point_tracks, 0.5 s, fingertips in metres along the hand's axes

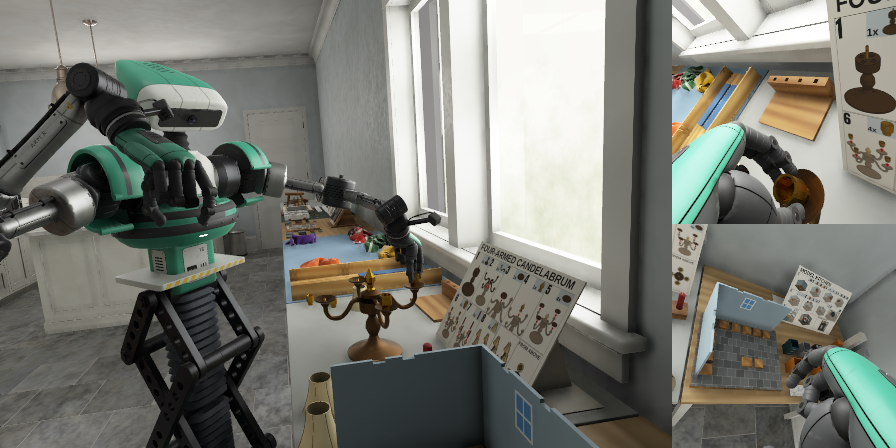R -221 -4 617, 8 98 16, 92 -1 -39, 40, tips 15 9 117, 15 85 118, 6 43 74, -10 40 66, -22 39 59. L 211 139 1172, 9 98 15, -43 18 -89, 25, tips 15 -26 125, 24 -66 126, 6 -66 126, -10 -40 66, -21 -39 59. Base. Camera 538, -8 -98 -16
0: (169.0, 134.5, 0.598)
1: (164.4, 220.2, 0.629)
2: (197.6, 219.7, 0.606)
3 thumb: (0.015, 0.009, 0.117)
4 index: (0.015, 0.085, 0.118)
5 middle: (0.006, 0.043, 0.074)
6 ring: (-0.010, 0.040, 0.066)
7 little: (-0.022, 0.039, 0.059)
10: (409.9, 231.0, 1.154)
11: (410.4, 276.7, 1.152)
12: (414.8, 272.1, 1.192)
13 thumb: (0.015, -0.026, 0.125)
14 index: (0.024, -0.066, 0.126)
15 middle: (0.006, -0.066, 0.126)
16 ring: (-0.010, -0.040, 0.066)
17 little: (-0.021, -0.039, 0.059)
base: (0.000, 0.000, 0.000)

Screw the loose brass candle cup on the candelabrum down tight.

0: (168.7, 134.5, 0.598)
1: (164.1, 220.1, 0.629)
2: (197.4, 219.6, 0.606)
4 index: (0.015, 0.084, 0.118)
5 middle: (0.006, 0.044, 0.073)
7 little: (-0.021, 0.039, 0.059)
10: (410.0, 231.0, 1.153)
11: (408.9, 275.5, 1.165)
12: (415.9, 273.2, 1.180)
13 thumb: (0.017, -0.042, 0.120)
14 index: (0.022, -0.057, 0.123)
15 middle: (0.006, -0.058, 0.123)
16 ring: (-0.010, -0.040, 0.061)
17 little: (-0.020, -0.039, 0.055)
